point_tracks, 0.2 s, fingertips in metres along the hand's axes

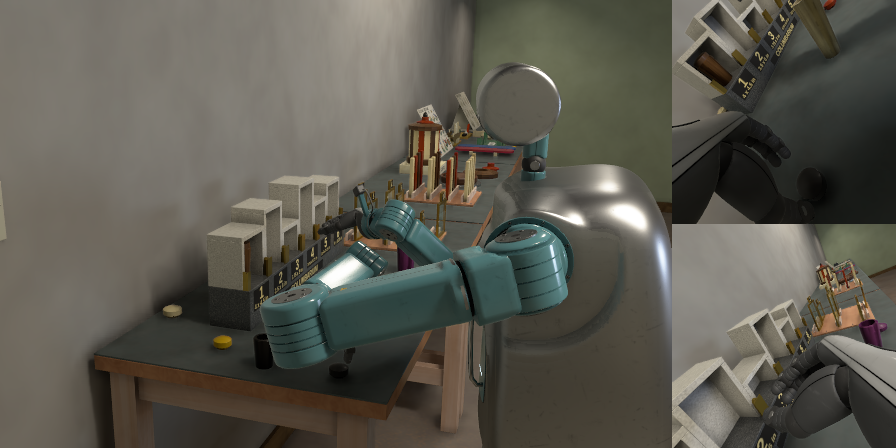R -23 11 1627, -88 28 37, 31 -23 92, 15, tips 15 32 125, 21 62 125, 4 62 126. L 4 238 1347, -1 97 24, 51 21 -83, 54, tips 15 -12 124, 21 -82 125, 4 -81 125. Base. Camera 612, 1 -97 -25
0: (372.4, 212.7, 1.582)
1: (322.6, 229.7, 1.610)
2: (327.6, 226.1, 1.643)
3 thumb: (0.015, 0.032, 0.125)
4 index: (0.021, 0.062, 0.125)
5 middle: (0.004, 0.062, 0.126)
10: (337.3, 288.1, 1.318)
11: (347.2, 355.1, 1.316)
12: (327.2, 341.1, 1.378)
13 thumb: (0.015, -0.012, 0.124)
14 index: (0.021, -0.082, 0.125)
15 middle: (0.004, -0.081, 0.125)
base: (0.000, 0.000, 0.000)

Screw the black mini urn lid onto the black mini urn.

0: (373.0, 211.8, 1.583)
1: (323.3, 228.8, 1.611)
2: (328.3, 225.2, 1.644)
3 thumb: (0.015, 0.031, 0.125)
10: (339.1, 288.5, 1.322)
11: (348.9, 355.2, 1.321)
12: (328.3, 341.1, 1.382)
